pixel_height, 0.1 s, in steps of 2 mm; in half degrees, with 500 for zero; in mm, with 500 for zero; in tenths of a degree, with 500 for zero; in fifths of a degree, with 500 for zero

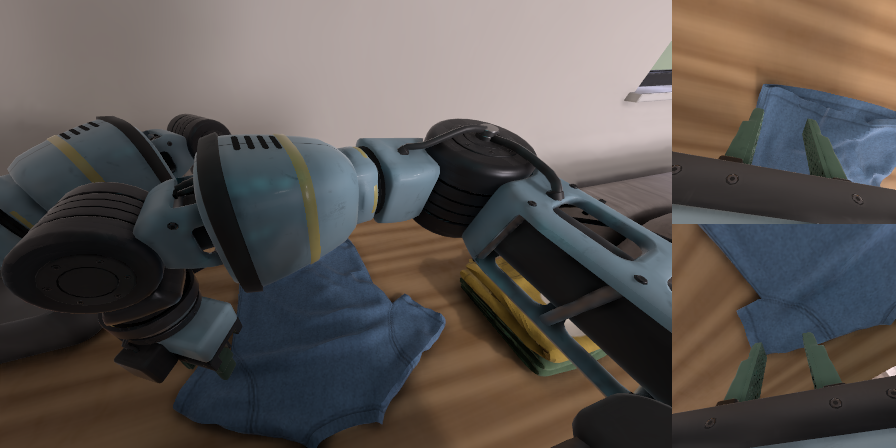R -164 319 116, -1 100 0, 97 1 -23, 40. L -196 320 367, 6 100 8, 96 -8 27, 43. Base. Head -16 38. Camera 1166, 0 62 78, 100 0 0

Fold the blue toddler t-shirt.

R207361423500500500500 L245234423500500500500 B500526501
